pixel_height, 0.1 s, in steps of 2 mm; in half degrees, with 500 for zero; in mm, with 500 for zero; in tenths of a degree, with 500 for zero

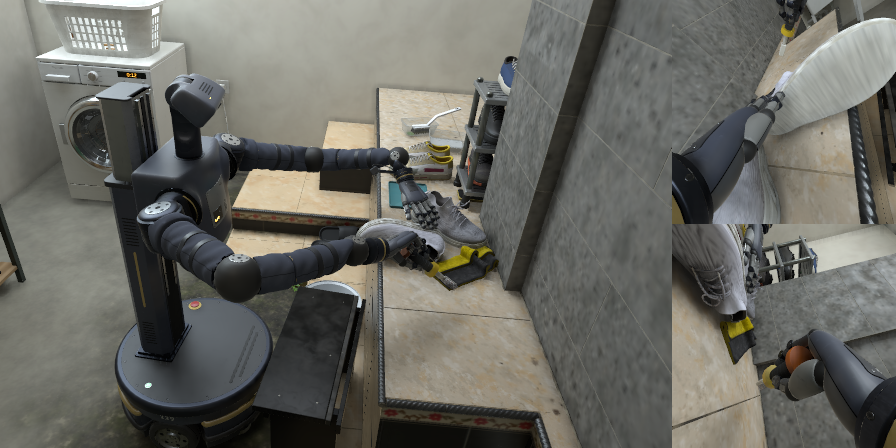R 266 758 1058, 77 64 -2, 41 -46 79, 14, tips 16 31 124, 24 59 125, 4 62 125, -10 43 56, -22 42 50. L 293 848 1398, 8 98 -17, -41 19 89, 29, tips 56 -104 74, 27 -144 97, 4 -153 102, -18 -145 97, -40 -123 85. Base. Camera 1564, 3 53 85, 100 -6 0

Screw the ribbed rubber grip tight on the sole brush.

R420253412526499517486t501533485i497486494m501483492r500500500l501499501 L408224353504501502485t500500500i501516514m500500500r500500500l500500500 B500500500
